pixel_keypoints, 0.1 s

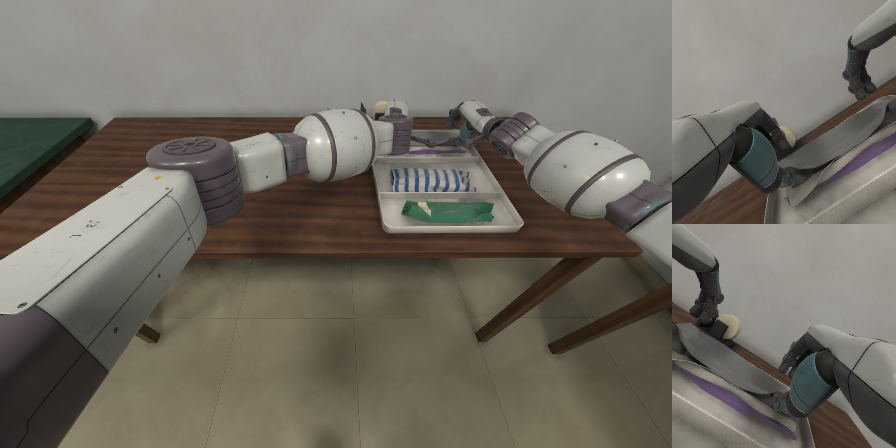R 390 -308 858, -7 9 99, -8 -99 9, 36, tips 21 30 153, 30 86 154, 6 86 154. L 187 -307 855, 6 10 99, -9 99 -10, 35, tips 21 -30 153, 30 -86 155, 6 -86 154. Base. Head 0 49. Camera 1321, 0 -66 -75

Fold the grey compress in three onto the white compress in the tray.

R639332487617375488615346489t500499500i500502500m500502500 L562331489554375490556346491t500503500i500498500m500498500 B500500500 E500500
